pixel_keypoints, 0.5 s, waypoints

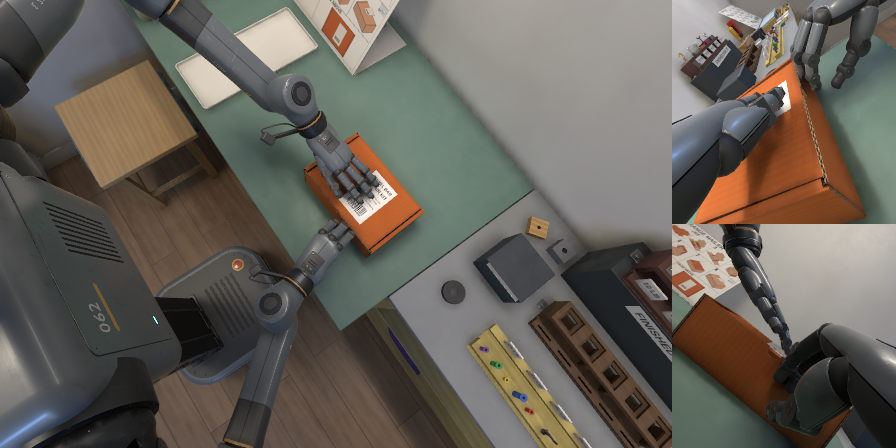R -4 22 780, 40 -32 86, 50 -71 -50, 20, tips 17 28 124, 25 66 124, 6 63 124, -14 64 120. L -6 -115 809, 6 30 95, -76 -60 24, 28, tips 58 -103 74, 33 -143 97, 6 -151 103, -22 -144 97. Base. Camera 1595, 6 -23 -97

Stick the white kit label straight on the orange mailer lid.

R476541503494522505504500501t500500500i500500500m500506501r500506502 L481408504479436501489448507t500500500i500500500m500516514r500500500 B500500500
